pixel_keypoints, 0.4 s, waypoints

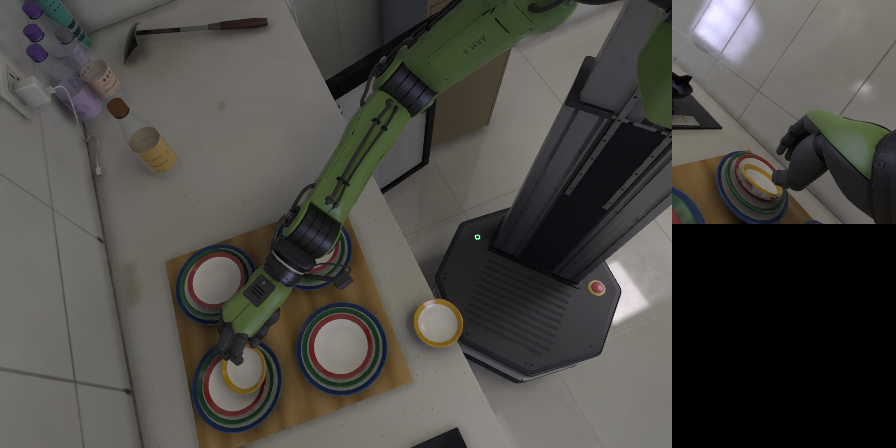R -144 198 744, -28 73 62, -63 35 -69, 23, tips 15 28 125, 23 66 125, 6 66 125, -10 41 66. Base. Camera 1254, -11 -41 -90

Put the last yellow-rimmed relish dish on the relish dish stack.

R434608572429671557410693551t500499499r500500500 B500500500
